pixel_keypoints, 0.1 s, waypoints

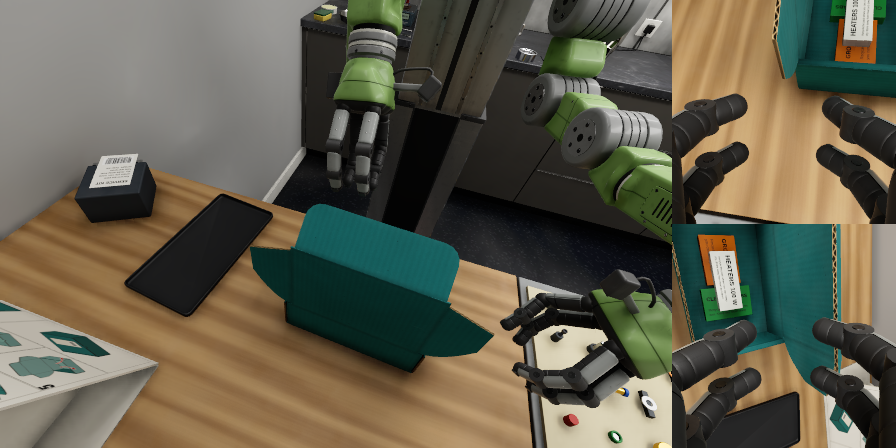R 27 -60 435, -11 96 26, -32 22 -92, 35, tips 18 -25 146, 18 26 147, -18 26 147, -18 -25 146. L 242 165 406, -74 44 51, 20 -59 78, 47, tips 18 32 147, 18 -32 146, -18 -33 147, -18 31 146. Base. Camera 1427, 9 -68 -73

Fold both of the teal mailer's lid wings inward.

R466298546480427543464436563t500500500i500499500m500500500r500499500 L800652502679658497693726506t500500500i500500500m500500500r500500500 B500500500
